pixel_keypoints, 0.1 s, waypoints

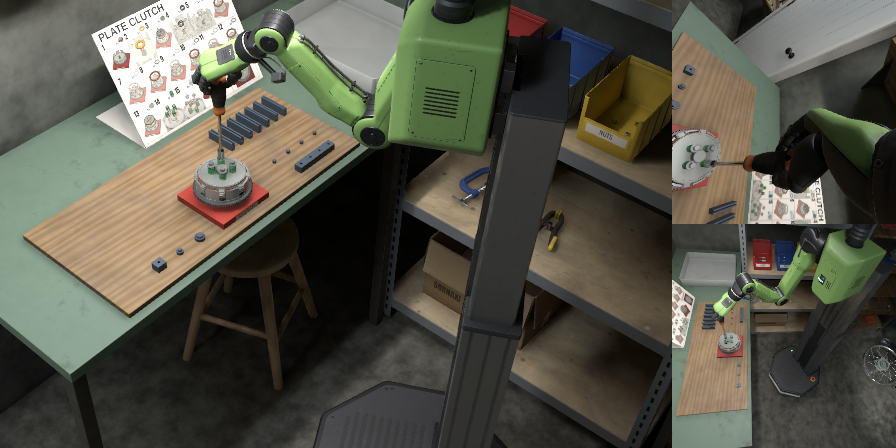R -252 -292 1967, -18 26 95, -96 15 -22, 24, tips 13 24 124, 24 64 126, 6 63 124, -10 43 56. Base. Camera 2317, 4 -73 -69

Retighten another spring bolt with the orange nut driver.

R384259501388294500374297502t508532489i497482494m500489495r500500500 B500500500
